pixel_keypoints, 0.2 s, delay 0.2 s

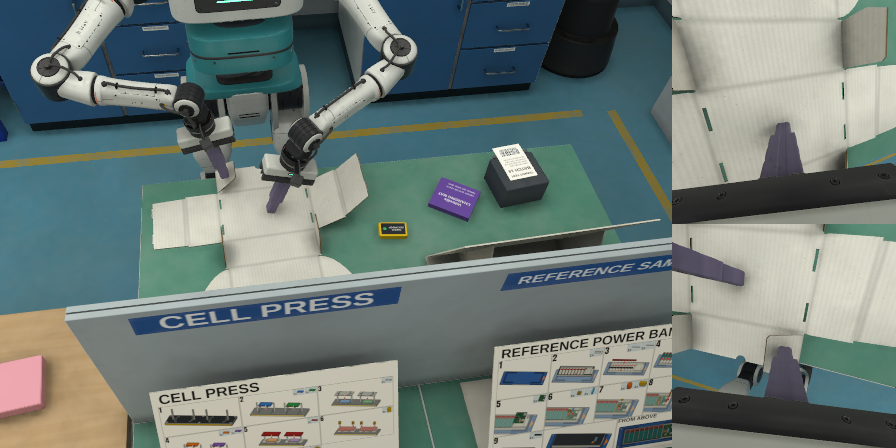R -289 -133 1606, 15 56 82, -97 25 1, 0. L -163 -43 1586, -36 61 71, -91 -8 -40, 0. Base. Camera 1272, 3 -59 -81

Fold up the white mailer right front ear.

R378388516398430514391433515 L450432506430477505441478507 B500500500
